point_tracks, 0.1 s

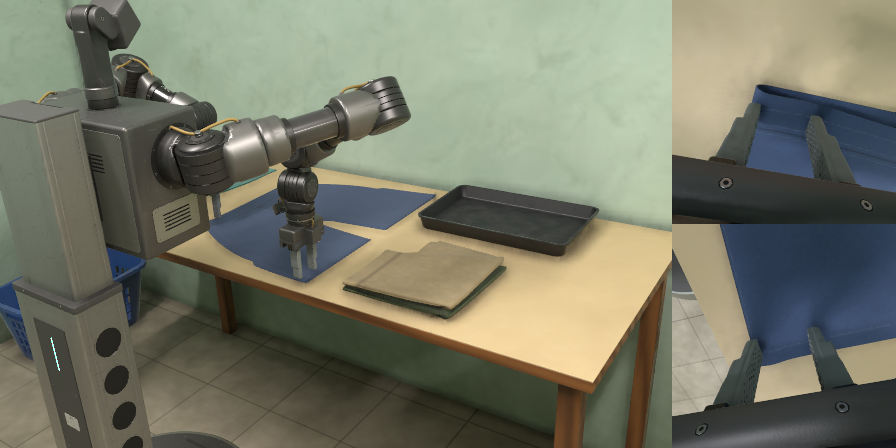R -73 105 1729, 6 92 39, 59 -35 73, 44. L -354 -20 2057, 6 92 39, 59 -35 73, 44. Base. Camera 797, -6 -92 -39
0: (300.0, 220.9, 1.682)
1: (295.6, 272.8, 1.706)
2: (312.3, 262.1, 1.753)
10: (203.8, 175.6, 2.010)
11: (217.4, 211.9, 2.080)
12: (201.1, 219.7, 2.033)
base: (0.000, 0.000, 0.000)

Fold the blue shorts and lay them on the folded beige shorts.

0: (300.1, 221.5, 1.683)
1: (295.7, 273.4, 1.707)
2: (312.4, 262.7, 1.753)
10: (203.9, 176.5, 2.011)
11: (217.5, 212.8, 2.081)
12: (201.2, 220.6, 2.034)
base: (0.000, 0.000, 0.001)
